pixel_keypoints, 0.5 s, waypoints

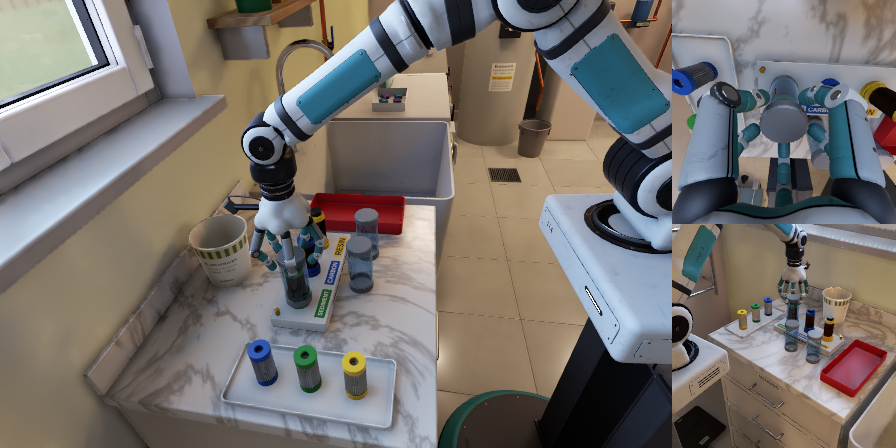R -89 65 760, 8 81 59, 88 -33 33, 65, tips 0 -40 146, 38 -12 146, 23 33 146, -24 33 146, -38 -12 146. Base. Camera 650, -8 -81 -59

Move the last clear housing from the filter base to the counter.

R445472499442558500467537499t500505500i492502500m496494500r505493500l507502500
